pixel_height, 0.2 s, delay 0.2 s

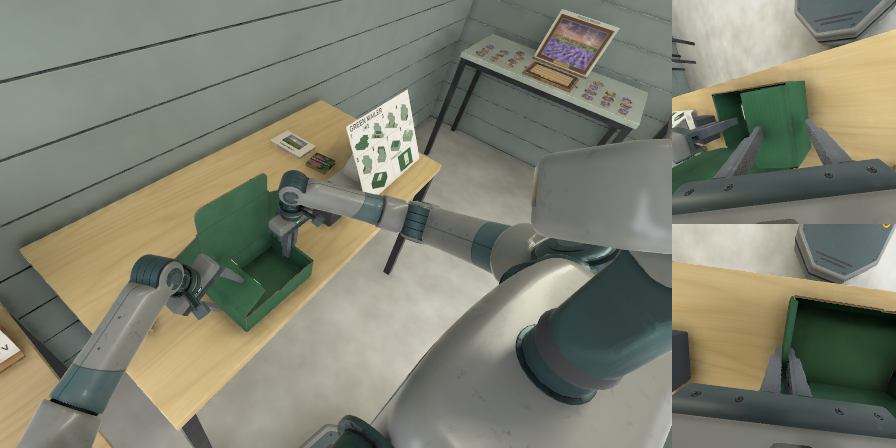R -20 869 681, 0 100 1, -63 0 -78, 9. L -161 814 488, 33 85 41, -53 53 -66, 79. Base. Camera 910, 11 73 68, 99 -14 0

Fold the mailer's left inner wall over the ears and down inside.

R287250039499500500491 L231295062485500513485 B500500500
